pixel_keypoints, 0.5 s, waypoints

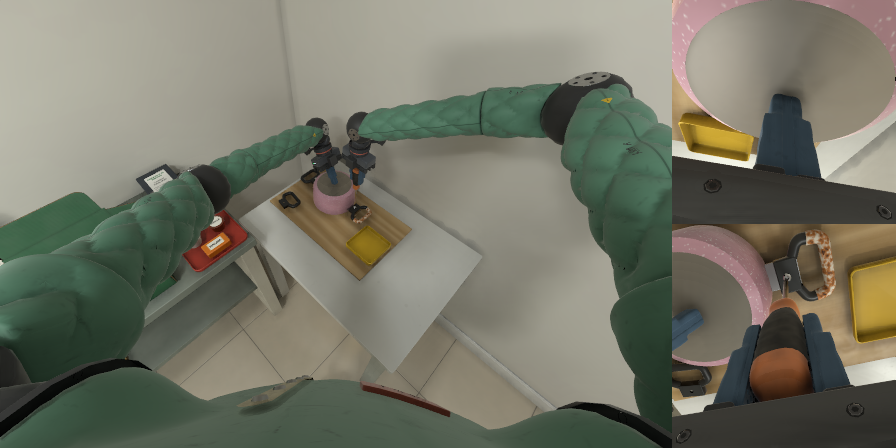R 74 -162 989, 0 59 81, 68 59 -43, 29. L -7 -172 1108, 30 78 55, 71 -57 42, 0. Base. Head 5 54. Camera 1661, 0 -59 -81

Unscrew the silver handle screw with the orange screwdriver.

R523391500522427495520433505 L488396505499434505496438505 B500500500 E500500
